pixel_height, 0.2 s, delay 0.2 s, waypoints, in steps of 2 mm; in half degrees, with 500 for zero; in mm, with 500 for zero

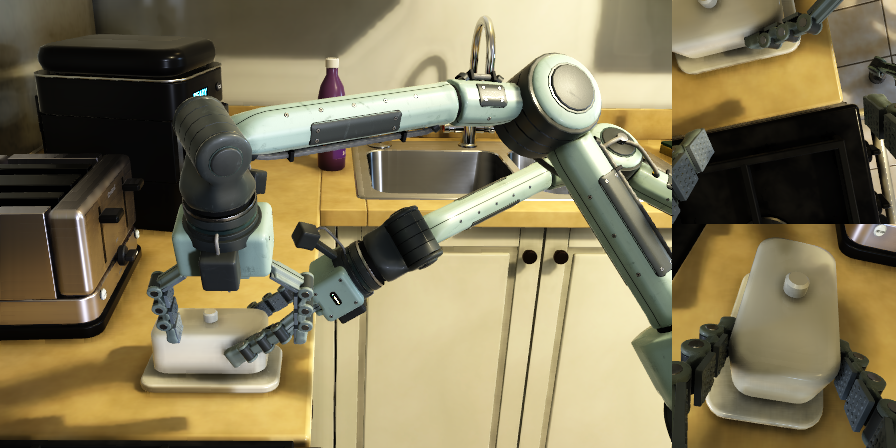R -111 443 754, -84 54 0, 0 0 100, 74. L -98 366 622, 0 94 34, 100 0 0, 116. Camera 1403, 0 36 93, 100 -1 0

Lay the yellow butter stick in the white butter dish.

R243339477500501500531 L237334518499498500500
